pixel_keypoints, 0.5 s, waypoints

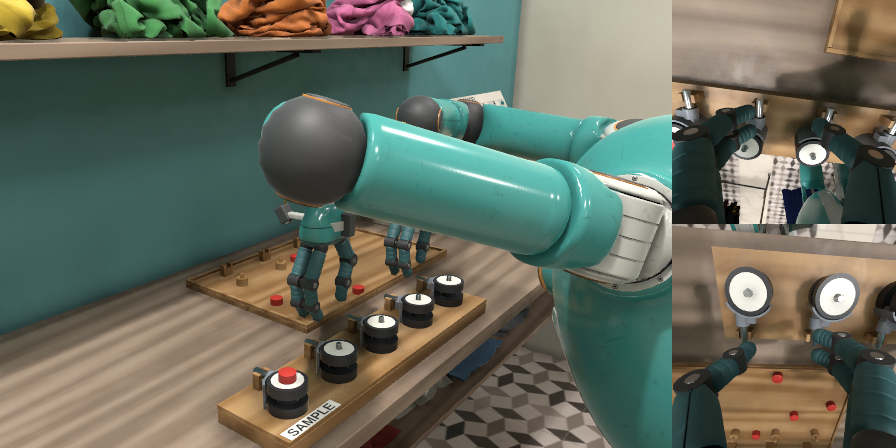R 125 61 1041, -2 96 27, -53 22 -82, 58, tips 0 -38 146, 12 37 147, -12 37 146. L -14 108 891, -1 96 27, 56 -22 80, 58, tips 0 38 146, 12 -37 147, -12 -37 147. Base. Camera 468, 1 -95 -30

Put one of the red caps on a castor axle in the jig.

R562423668566506661549521665t500499500i500500500m500500500 L466456695479549682449567693t500501500i500499500m500499500 B500500500
